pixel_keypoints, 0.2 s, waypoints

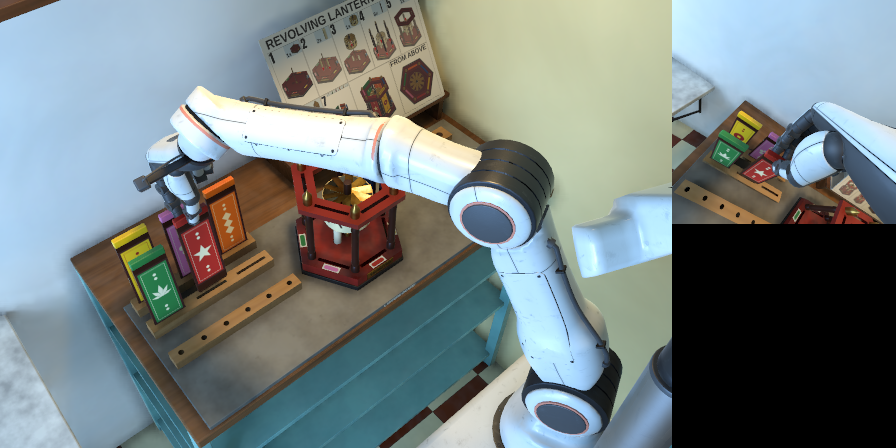R -261 -24 1182, 6 69 72, -63 -54 56, 6, tips 21 51 177, 34 79 179, 8 79 178, -14 61 79, -30 56 75. Base. Camera 1129, -2 -66 -75

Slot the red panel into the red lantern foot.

R339375474358461477352451475t503525491i498490497m500490495r500500500l501500501 B500500500
